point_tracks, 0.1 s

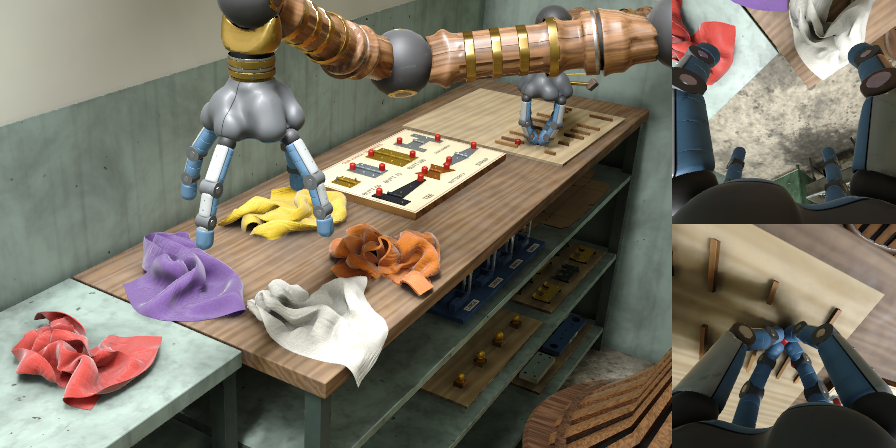R 500 -214 2164, -2 90 42, -85 21 -49, 7, tips 0 -13 178, 13 0 178, 0 14 178, -14 0 178. L -110 -24 1184, -2 90 43, 49 -36 79, 195, tips 0 110 179, 110 0 179, 0 -110 179, -110 0 179. Base. Camera 746, 2 -90 -43
0: (543.6, 89.2, 2.113)
1: (541.7, 135.5, 2.171)
2: (533.6, 137.3, 2.158)
3: (0.000, -0.013, 0.178)
4: (0.013, 0.000, 0.178)
5: (0.000, 0.014, 0.178)
6: (-0.014, 0.000, 0.178)
10: (251.8, 120.4, 1.133)
11: (295.3, 179.5, 1.269)
12: (205.1, 235.0, 1.099)
13: (0.000, 0.110, 0.179)
14: (0.110, 0.000, 0.179)
15: (0.000, -0.110, 0.179)
16: (-0.110, 0.000, 0.179)
base: (0.000, 0.000, 0.000)

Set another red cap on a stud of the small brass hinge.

0: (543.9, 87.0, 2.111)
1: (540.9, 133.6, 2.166)
2: (534.9, 134.9, 2.157)
3: (0.000, 0.009, 0.163)
4: (-0.020, 0.000, 0.153)
5: (0.000, -0.020, 0.153)
6: (0.020, 0.000, 0.153)
10: (251.8, 120.4, 1.133)
11: (295.3, 179.5, 1.270)
12: (205.0, 234.9, 1.099)
